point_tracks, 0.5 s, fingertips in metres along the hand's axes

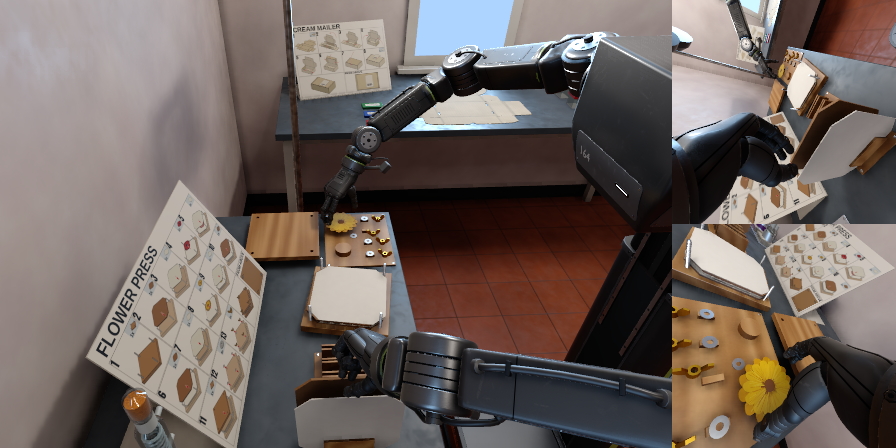R 14 -29 1163, 1 79 61, -74 42 -53, 81, tips 12 -11 103, 20 89 104, 5 90 105, -8 34 55, -18 33 50. L 19 212 593, -49 70 51, 5 61 -79, 12, tips 12 -27 104, 20 -51 105, 5 -52 105, -8 -34 55, -18 -33 50. Base. Camera 736, 0 -79 -61
0: (340.3, 172.9, 1.090)
1: (354.0, 204.6, 1.190)
2: (326.1, 219.9, 1.137)
3 thumb: (0.012, -0.011, 0.103)
4 index: (0.020, 0.089, 0.104)
5 middle: (0.005, 0.090, 0.105)
6 ring: (-0.008, 0.034, 0.055)
7 little: (-0.018, 0.033, 0.050)
10: (399.6, 328.8, 0.531)
11: (349.6, 391.1, 0.580)
12: (347.9, 370.1, 0.605)
13 thumb: (0.012, -0.027, 0.104)
14 index: (0.020, -0.051, 0.105)
15 middle: (0.005, -0.052, 0.105)
16 ring: (-0.008, -0.034, 0.055)
17 little: (-0.018, -0.033, 0.050)
base: (0.000, 0.000, 0.000)

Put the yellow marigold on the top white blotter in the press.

0: (340.3, 182.8, 1.105)
1: (353.7, 213.2, 1.205)
2: (326.1, 228.7, 1.152)
10: (399.8, 328.6, 0.531)
11: (349.8, 391.1, 0.580)
12: (348.1, 369.9, 0.605)
